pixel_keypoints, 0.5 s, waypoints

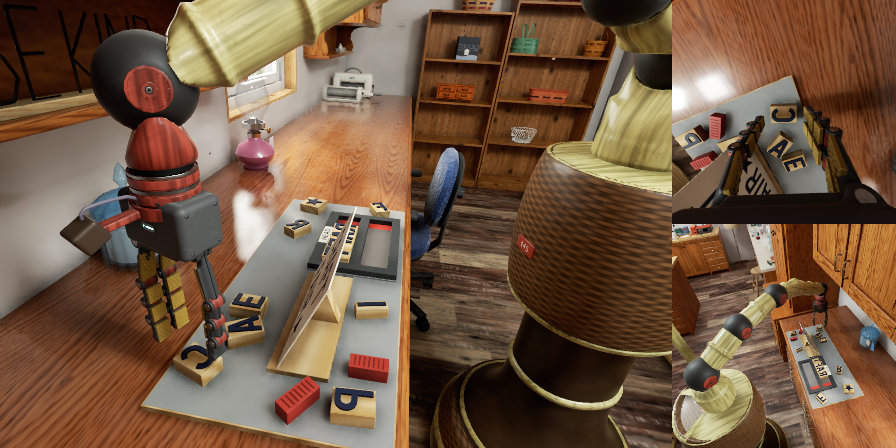R -172 127 442, -4 89 45, -87 -26 42, 64. Camera 396, 4 -89 -45

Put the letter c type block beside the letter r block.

R347565537386707533337667532
